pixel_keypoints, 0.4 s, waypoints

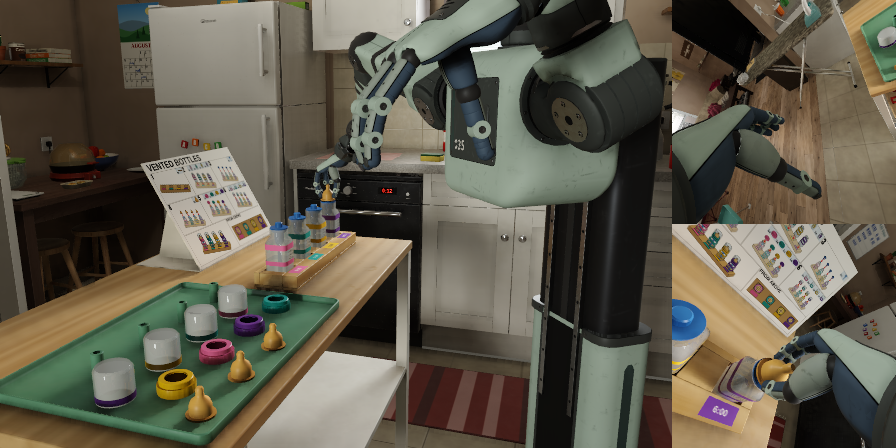R -23 -84 1648, 2 97 22, -85 -10 52, 27, tips 13 19 105, 20 58 105, 6 58 105, -8 34 55. L 68 -56 446, 1 97 23, 96 -7 26, 81, tips 13 10 103, 18 -89 104, 3 -90 105, -11 -90 102. Base. Camera 442, -1 -97 -23

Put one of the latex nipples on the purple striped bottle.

R490391502496456501486455502t500502500i501499500m500500500r500500500 L592141500 B500500500
